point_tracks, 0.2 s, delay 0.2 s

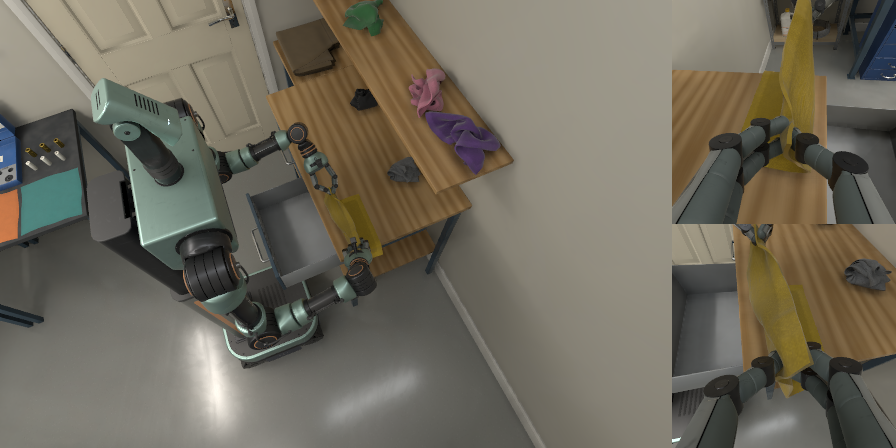R 67 70 1316, -3 -38 92, 96 -27 -9, 0, tips 0 -7 147, 12 7 148, -12 6 147. L -18 -126 1415, 49 82 30, -85 52 -5, 0, tips 0 8 146, 12 -3 147, -12 -4 147. Base. Camera 2148, -6 -44 -90
0: (357.4, 260.0, 1.205)
1: (351.8, 244.3, 1.317)
2: (357.4, 242.7, 1.315)
3: (0.000, -0.007, 0.147)
4: (0.012, 0.007, 0.148)
5: (-0.012, 0.006, 0.147)
10: (313.7, 160.3, 1.379)
11: (327.9, 190.1, 1.415)
12: (332.5, 187.3, 1.416)
13: (0.000, 0.008, 0.146)
14: (0.012, -0.003, 0.147)
15: (-0.012, -0.004, 0.147)
base: (0.000, 0.000, 0.000)

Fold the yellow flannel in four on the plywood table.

0: (355.0, 262.4, 1.213)
1: (349.6, 246.7, 1.325)
2: (355.2, 245.1, 1.323)
3: (0.000, 0.019, 0.132)
4: (0.012, -0.015, 0.137)
5: (-0.012, -0.013, 0.138)
10: (311.9, 163.1, 1.389)
11: (326.0, 192.6, 1.424)
12: (330.6, 189.8, 1.425)
13: (0.000, -0.015, 0.133)
14: (0.012, 0.014, 0.137)
15: (-0.012, 0.015, 0.138)
